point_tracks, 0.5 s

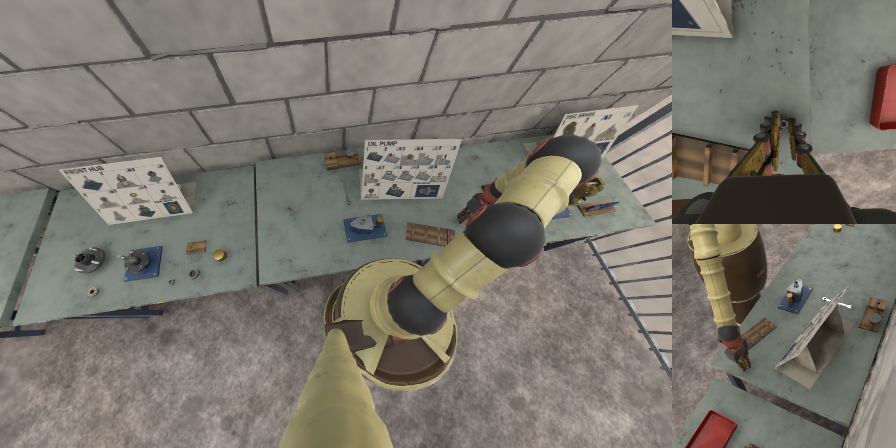R 623 -29 1097, 0 38 93, 99 -10 4, 11. Base. Camera 1027, 0 -38 -93
0: (476.7, 206.0, 0.986)
1: (459.2, 217.3, 1.096)
2: (465.4, 216.7, 1.097)
base: (0.000, 0.000, 0.000)

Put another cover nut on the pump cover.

0: (478.3, 202.8, 0.954)
1: (460.8, 215.0, 1.064)
2: (465.9, 213.9, 1.066)
